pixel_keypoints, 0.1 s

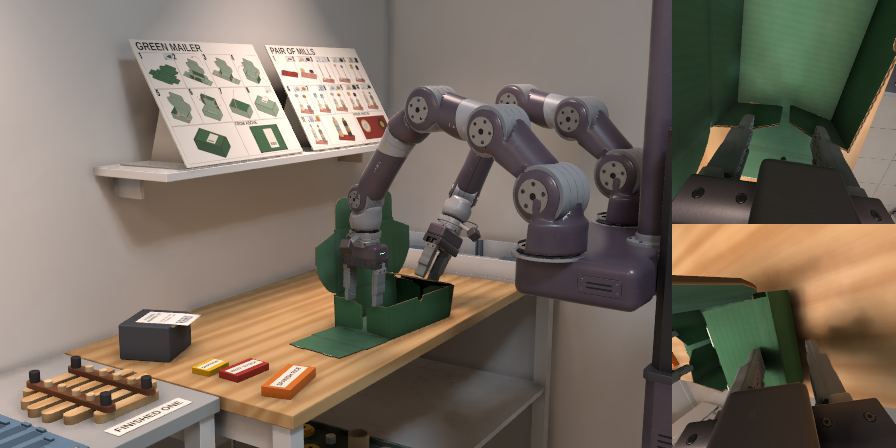R 224 126 2058, -43 90 -11, 57 36 74, 48. L 62 162 1863, -2 98 19, 77 14 -63, 66. Base. Camera 574, 0 -98 -18

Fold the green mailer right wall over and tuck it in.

R593510490573575494586582492 L528537500544621498512610501 B500500500
